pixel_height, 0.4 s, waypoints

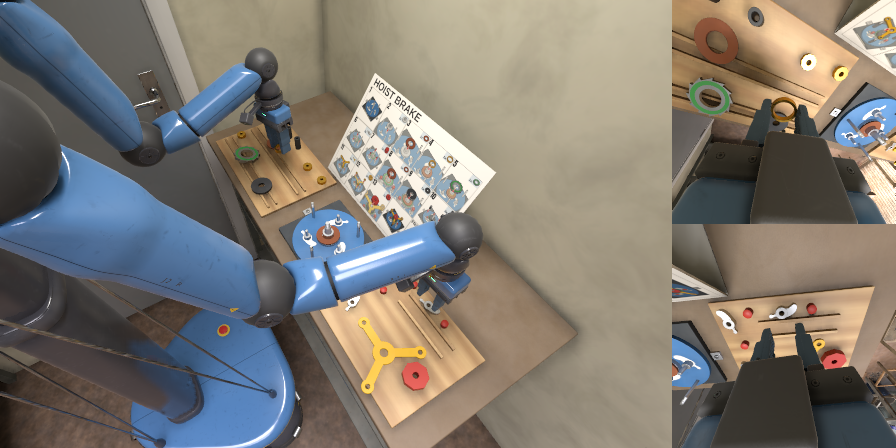R 190 710 334, 0 100 0, 59 0 -81, 32. L -163 680 777, 7 99 -9, 71 -11 -69, 36. Base. Camera 790, -1 80 60, 100 1 0

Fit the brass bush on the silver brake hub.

R430296081500500500501 L301177110505482506492
